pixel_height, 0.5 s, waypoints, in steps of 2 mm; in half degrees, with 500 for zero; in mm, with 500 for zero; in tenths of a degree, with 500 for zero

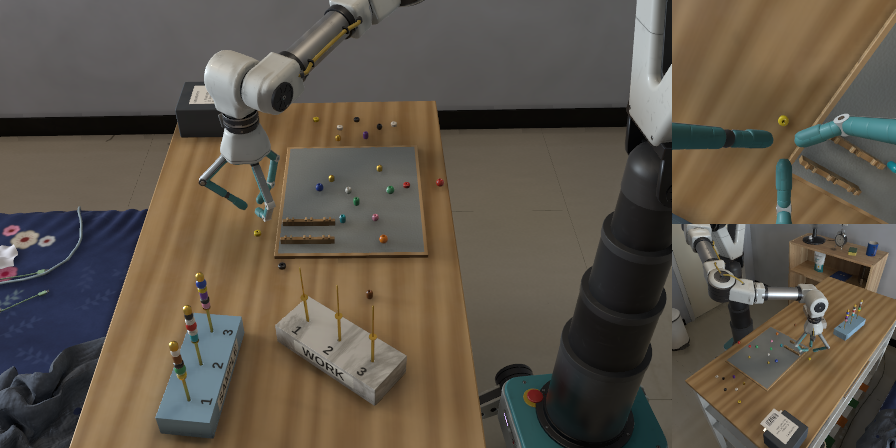R -180 883 1024, 1 100 0, 100 -1 0, 23, tips 0 -18 167, 15 9 167, -16 9 167. Base. Camera 1729, -2 66 75, 100 4 0

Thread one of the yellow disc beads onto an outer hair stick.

R258243389500500501501t500500500i500500500m500500500
